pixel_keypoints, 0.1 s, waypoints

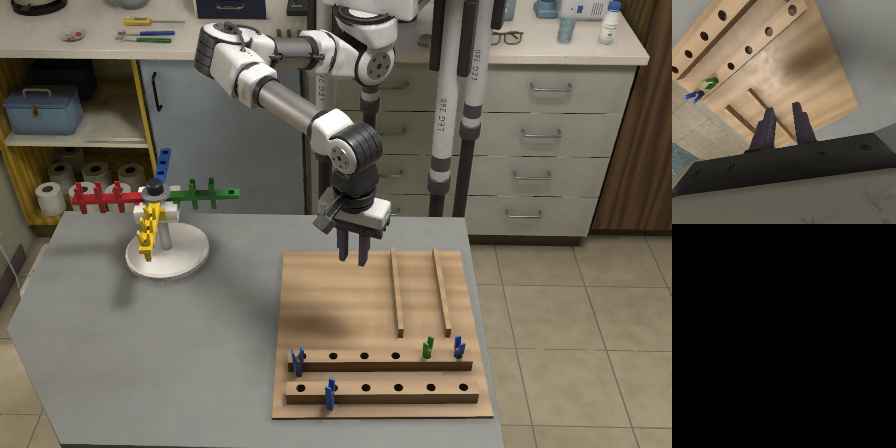R 30 54 1248, 0 75 66, -93 -24 28, 24. Base. Camera 1030, 0 -76 -64

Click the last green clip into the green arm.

R557510481566595480542582483 B501500500
